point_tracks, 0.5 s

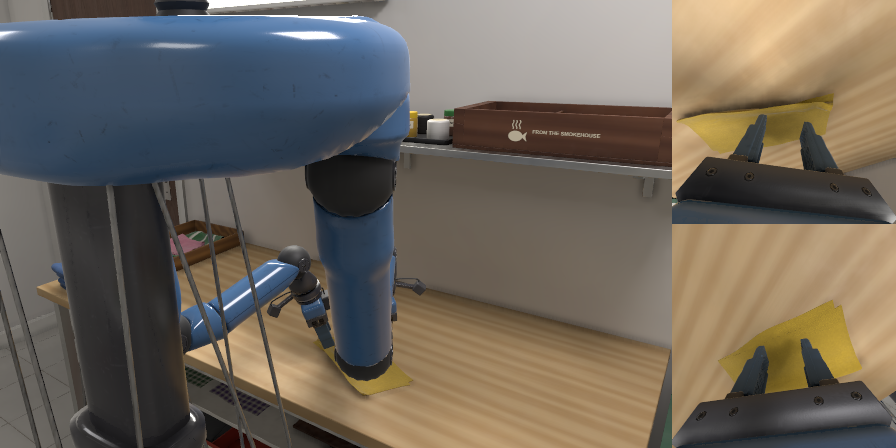R 112 266 1290, 8 90 44, 16 42 -89, 47. L -24 268 1317, 31 82 48, -17 -45 88, 48. Base. Camera 724, -2 -95 -30
0: (380.1, 292.8, 1.238)
1: (379.0, 327.1, 1.320)
2: (385.6, 344.1, 1.260)
10: (308.5, 296.3, 1.260)
11: (323.0, 325.3, 1.347)
12: (327.2, 342.9, 1.288)
base: (0.000, 0.000, 0.000)

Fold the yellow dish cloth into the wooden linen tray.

0: (382.9, 290.4, 1.303)
1: (375.3, 328.3, 1.372)
2: (388.8, 341.5, 1.311)
10: (324.7, 305.0, 1.257)
11: (332.9, 338.9, 1.335)
12: (344.1, 352.7, 1.276)
